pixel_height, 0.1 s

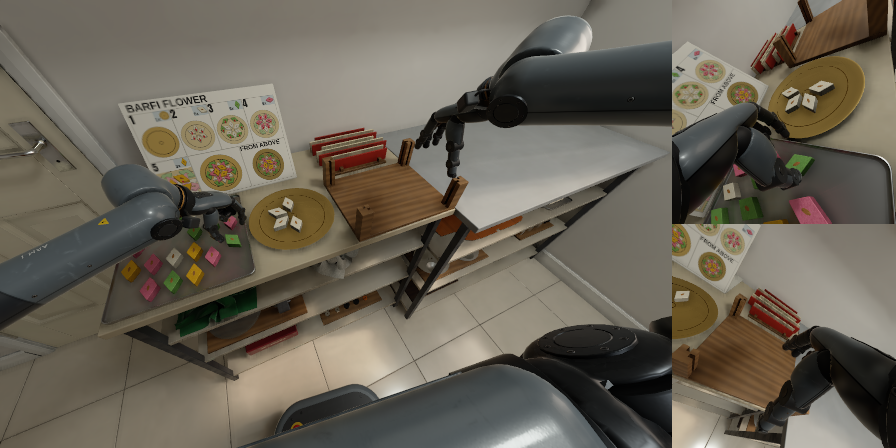R 222 269 442, 0 100 0, -25 0 97, 96, tips 17 -13 122, 29 106 123, 6 107 125, -18 107 121. L -272 434 376, 0 100 0, -40 0 -92, 33, tips 17 -13 124, 27 -80 125, 6 -44 75, -13 -40 66. Camera 498, 0 74 67, 100 0 0

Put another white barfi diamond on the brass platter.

R436155229500500500500 L206233063500501500499t500500500i500500500m500500500r500500500
